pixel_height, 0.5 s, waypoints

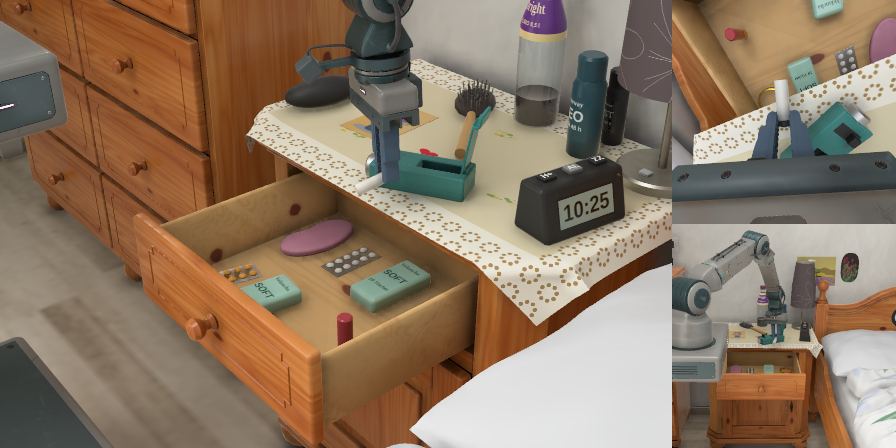R 51 518 1023, 6 100 -3, -32 5 95, 12. Camera 734, -1 50 86, 100 2 0

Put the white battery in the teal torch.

R419135247505570490488
